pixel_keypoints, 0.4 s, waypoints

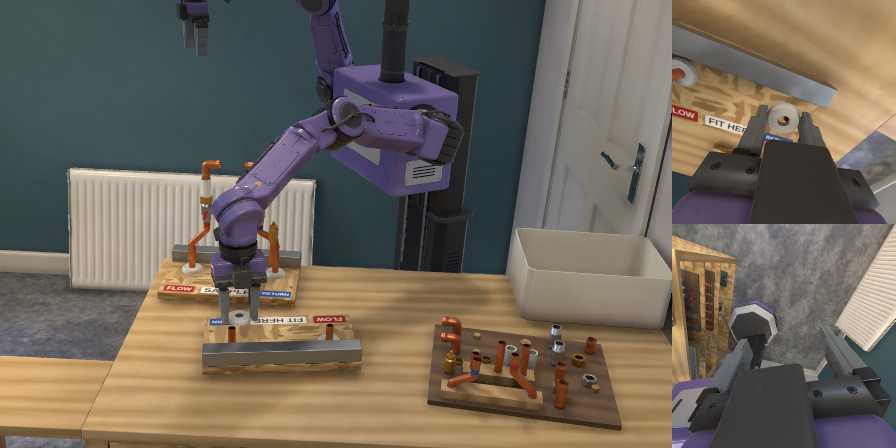R -377 -475 2151, -4 91 41, -46 -38 80, 94. L -182 169 1506, -3 91 41, -96 9 -28, 44. Base. Camera 878, 4 -91 -41

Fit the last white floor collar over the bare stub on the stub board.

R359167500 L396553500382640501411635499 B500500500
